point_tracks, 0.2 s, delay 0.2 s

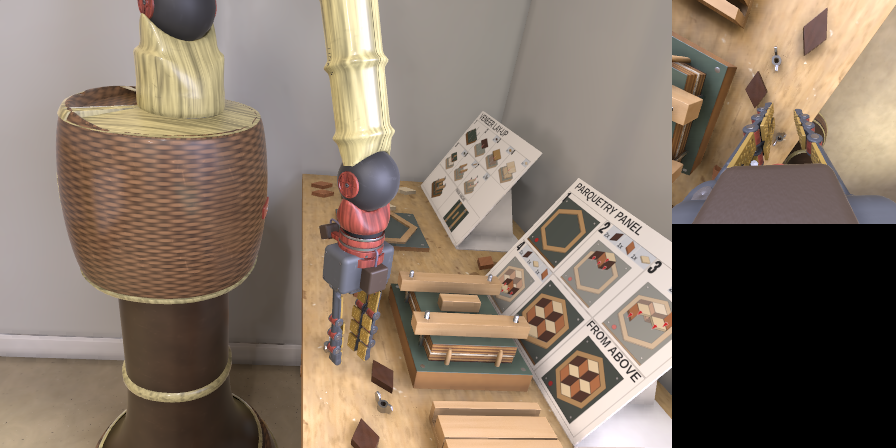R 19 191 758, -9 90 43, -81 18 -55, 32. Base. Camera 556, 10 -90 -43
0: (355.1, 279.9, 0.707)
1: (360.2, 340.2, 0.772)
2: (333.5, 351.0, 0.743)
base: (0.000, 0.000, 0.000)

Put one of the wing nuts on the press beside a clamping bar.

0: (366.8, 287.1, 0.691)
1: (372.7, 350.4, 0.752)
2: (341.9, 356.9, 0.732)
